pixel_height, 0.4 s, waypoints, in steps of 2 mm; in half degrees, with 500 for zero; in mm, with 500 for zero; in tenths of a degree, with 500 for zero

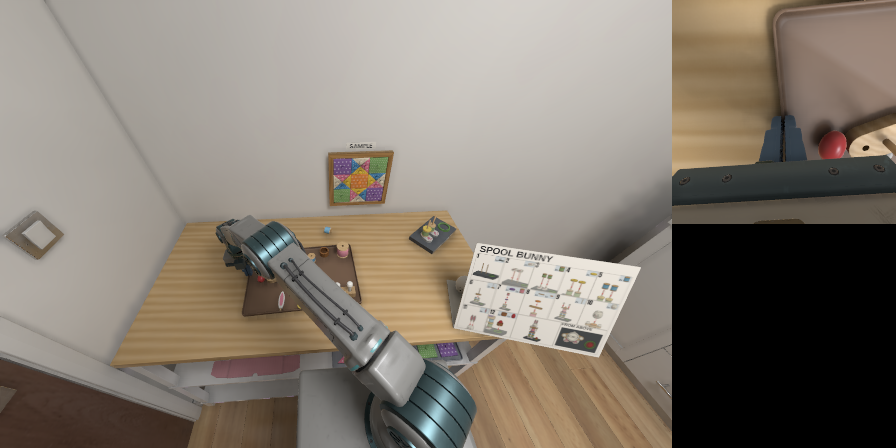R -341 784 534, 2 100 -2, 99 -1 11, 3. Base. Camera 1563, 0 70 72, 100 0 0

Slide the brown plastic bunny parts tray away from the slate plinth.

R241270388501501501497 B500500500
